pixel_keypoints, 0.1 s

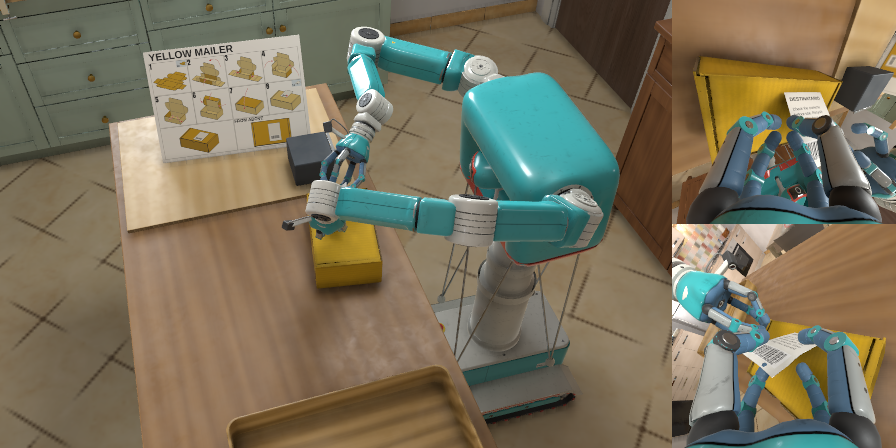R 2 -95 1670, -44 88 -19, 23 31 92, 46, tips 0 -30 123, 29 0 123, 0 30 123, -29 0 123. L -18 -1 1614, 2 21 98, -89 -44 11, 13, tips 0 13 123, 13 0 123, 0 -13 123, -13 0 123. Base. Camera 1329, -2 -68 -73

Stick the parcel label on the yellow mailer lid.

R522379504496435502504451506t500500500i500500500m500500500r500500500 L487480503483492503499502502t500500500i501500500m500500500r500500500 B500500500
